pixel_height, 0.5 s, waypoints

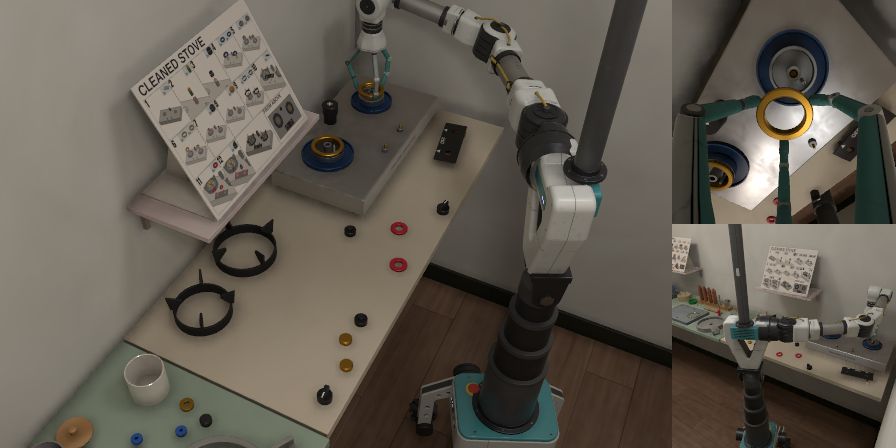R 104 1276 1875, 1 100 -1, 94 -1 -33, 75, tips 0 -42 199, 38 23 199, -38 22 200. Base. Camera 1434, 0 70 71, 100 0 0

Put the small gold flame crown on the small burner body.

R370082140500501501486t500515498i477487495m522487495 B500500500
